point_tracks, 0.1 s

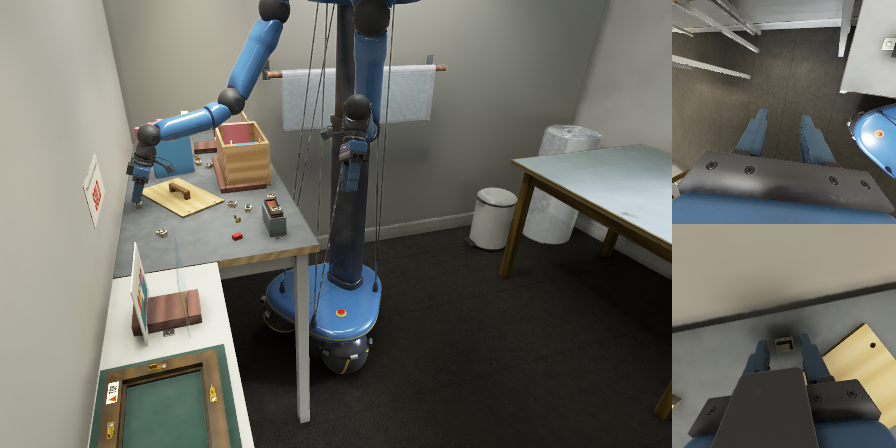R -691 -97 1522, -35 87 36, -32 -47 82, 44. L 37 -104 1229, -11 99 -1, -30 -2 95, 44. Base. Camera 717, 2 -87 -49
0: (142.2, 163.4, 1.478)
1: (135.3, 198.9, 1.495)
2: (136.3, 191.2, 1.548)
10: (352.8, 143.4, 1.230)
11: (344.5, 186.5, 1.259)
12: (351.9, 185.2, 1.198)
base: (0.000, 0.000, 0.000)

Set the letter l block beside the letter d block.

0: (142.7, 164.4, 1.479)
1: (135.6, 199.9, 1.496)
2: (136.6, 192.1, 1.549)
10: (352.9, 143.4, 1.230)
11: (344.6, 186.5, 1.259)
12: (352.1, 185.3, 1.198)
